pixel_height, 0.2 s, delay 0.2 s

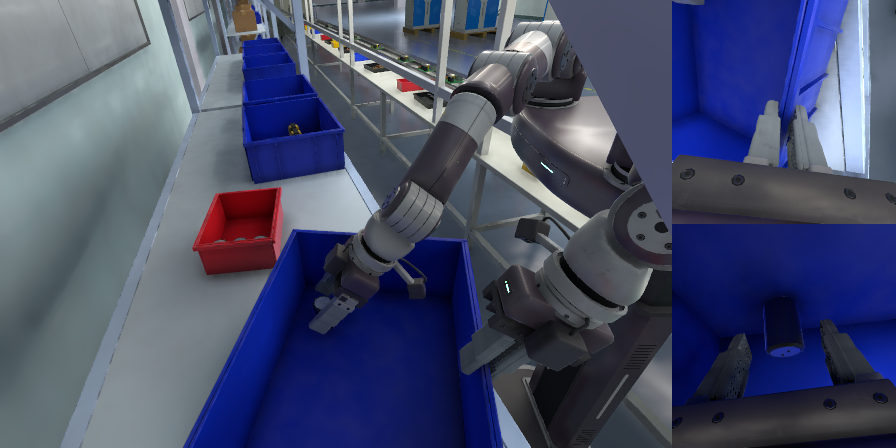R -52 434 400, -60 80 5, -7 0 -100, 70. L 136 362 236, -45 89 9, 87 46 -17, 14. Camera 482, -4 57 82, 100 7 0

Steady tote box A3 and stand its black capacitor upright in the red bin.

R320308039500501501500 L478362120501500502496
